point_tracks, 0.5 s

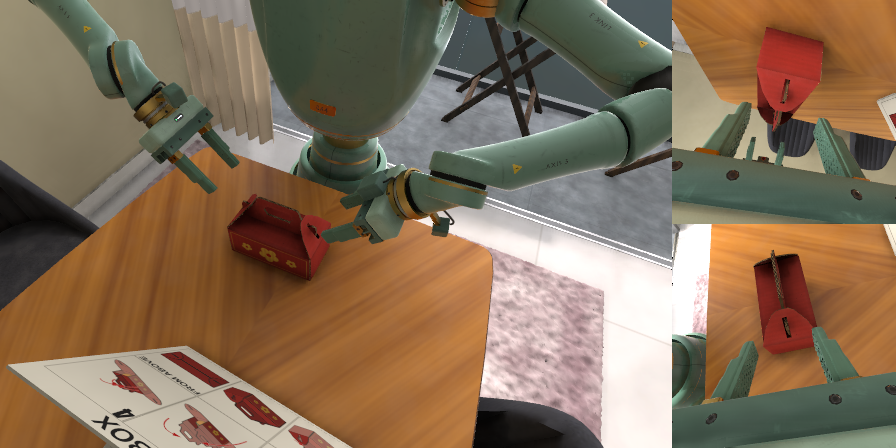R -196 -86 705, 60 69 40, -39 69 -61, 59. L 7 -9 661, -70 22 68, -38 69 -61, 68. Camera 1386, 6 -64 -77
0: (164.7, 115.9, 0.657)
1: (231.7, 158.1, 0.729)
2: (205.7, 186.9, 0.681)
10: (399.9, 197.6, 0.579)
11: (328.4, 237.1, 0.634)
12: (349.0, 199.1, 0.688)

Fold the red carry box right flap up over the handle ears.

0: (140.8, 89.0, 0.632)
1: (220.9, 126.7, 0.720)
2: (174.6, 173.6, 0.641)
10: (427.4, 184.3, 0.542)
11: (343.0, 237.4, 0.584)
12: (373.6, 179.4, 0.663)
